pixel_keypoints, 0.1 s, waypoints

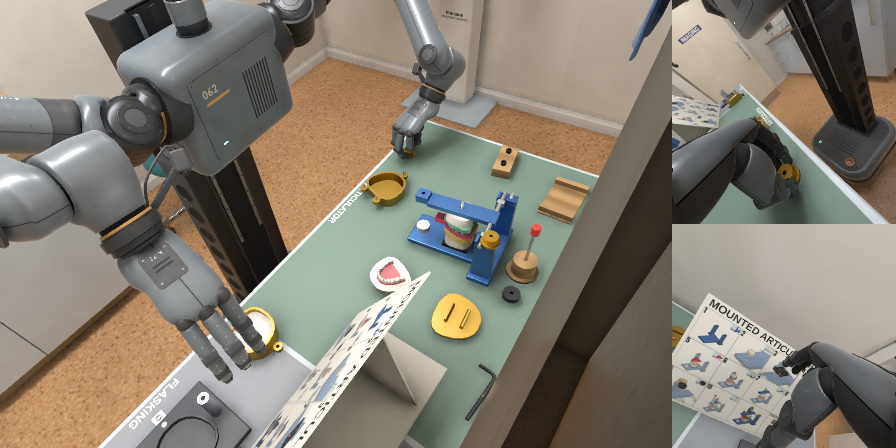R -139 117 535, 13 65 75, 68 49 -54, 96, tips 17 -13 122, 29 106 123, 6 107 125, -18 107 121. L 184 -194 1136, 11 67 74, 78 -52 35, 18, tips 17 -28 123, 25 -62 124, 6 -63 124, -13 -40 65. Base. Camera 766, -14 -65 -75

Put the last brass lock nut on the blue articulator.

R346557500361602500413689500t500500500 L571326500573383498567389503t501493498i500502499m500503499r500500499 B499500500
